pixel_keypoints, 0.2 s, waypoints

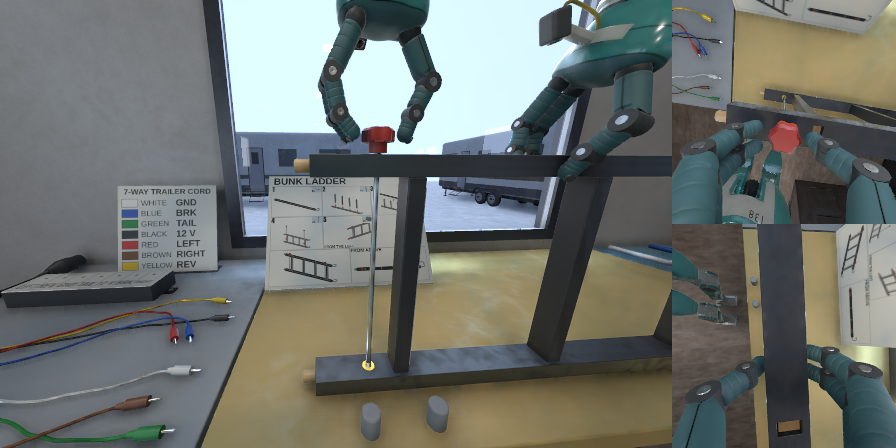R 252 -72 266, -26 91 33, -8 -36 93, 36, tips 0 -26 145, 12 28 146, -12 27 146. L 45 -104 242, 0 97 25, 98 -5 19, 46, tips 0 32 145, 12 -31 146, -12 -31 146. Base. Head 0 14. Camera 295, 0 -97 -24

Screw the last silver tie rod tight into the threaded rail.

R779229495729410526696404474t500533486i500473490m500473490 L546153498568357500511353495t500500500i500500501m500500500 B500500500 E499501
